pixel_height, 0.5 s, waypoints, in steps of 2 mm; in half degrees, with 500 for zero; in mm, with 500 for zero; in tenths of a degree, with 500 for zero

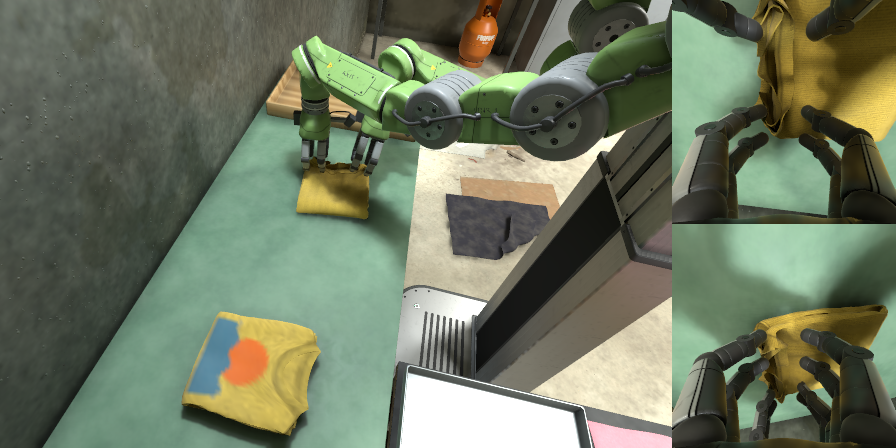R 103 608 722, -23 96 -17, -10 -19 -98, 36, tips 18 -26 146, 18 26 146, -18 26 146, -18 -26 146. L -9 609 730, 4 100 2, -10 3 -99, 37, tips 19 26 147, 18 -27 147, -18 -26 147, -18 26 147. Base. Camera 1455, 5 76 65, 100 -7 0

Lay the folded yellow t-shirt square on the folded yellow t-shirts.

R361154414510499495500t500500500i500501500m500501500r500499500 L318149415510500503501i500499500m500500500r500501500 B500500500
